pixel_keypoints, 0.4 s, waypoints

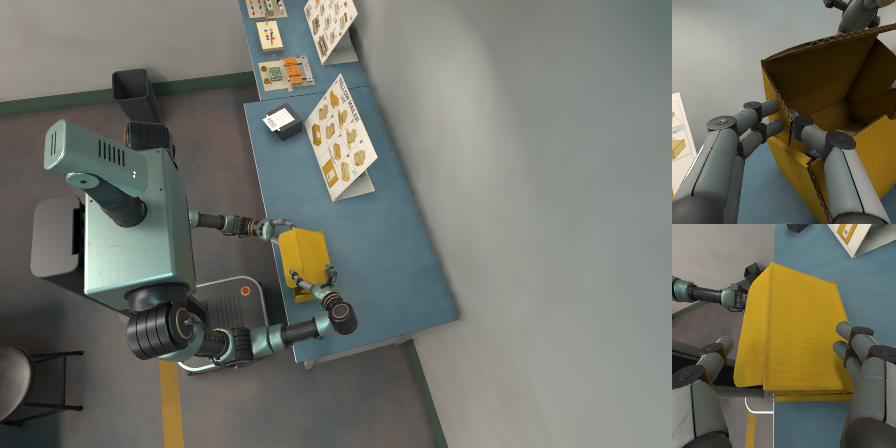R -82 158 1232, -44 -47 77, 87 -3 49, 110, tips 0 -64 146, 12 63 147, -12 63 147. L -156 39 1357, 93 15 -34, -17 99 -2, 1, tips 0 7 145, 12 -13 148, -12 -7 145. Base. Camera 2167, 8 -41 -91

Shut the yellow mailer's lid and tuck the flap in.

R489605513457575515490570510t500501500i500499500m500499500 L428506502456521503457508502t500503500i500497500m500497500 B500500500
